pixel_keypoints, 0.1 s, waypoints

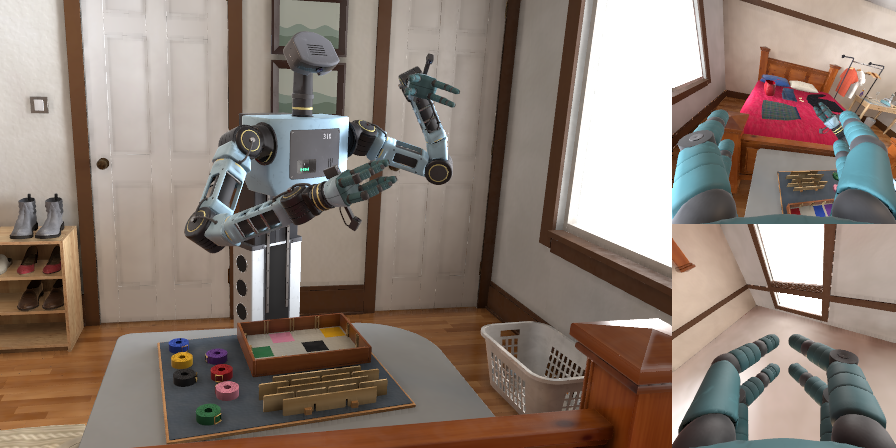R 96 -98 1171, 79 -26 -55, 43 -40 81, 9, tips 19 -12 131, 19 13 131, -19 13 131, -19 -13 131. L 260 -360 1608, 12 36 -92, -96 -21 -20, 112, tips 19 66 131, 19 -66 131, -19 -66 131, -19 66 131. Base. Camera 739, 4 -97 -24

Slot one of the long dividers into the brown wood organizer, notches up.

R504462501550454500555442497t500500500i500500500m500500500r500500500 L583292500571293500616311500 B500500500
